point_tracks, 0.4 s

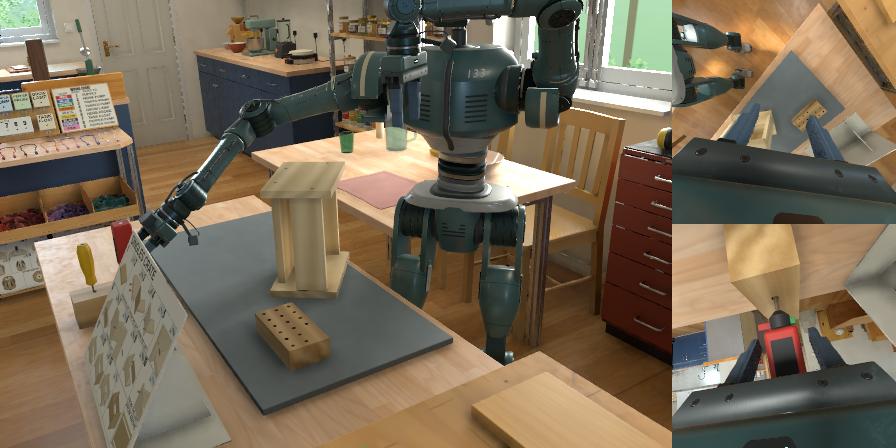R -500 79 1498, -69 71 -15, 50 30 -81, 66. L 138 -210 1214, 8 94 35, -52 33 -79, 66. Base. Camera 737, -5 -93 -37
0: (164.5, 220.2, 1.517)
1: (124.5, 249.5, 1.533)
2: (132.5, 261.8, 1.464)
10: (403.0, 53.0, 1.173)
11: (395.6, 120.5, 1.180)
12: (414.5, 111.9, 1.248)
base: (0.000, 0.000, 0.000)

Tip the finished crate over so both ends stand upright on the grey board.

0: (180.2, 204.0, 1.524)
1: (140.2, 233.3, 1.541)
2: (148.9, 244.7, 1.471)
10: (403.1, 52.9, 1.173)
11: (395.7, 120.4, 1.181)
12: (414.6, 111.8, 1.248)
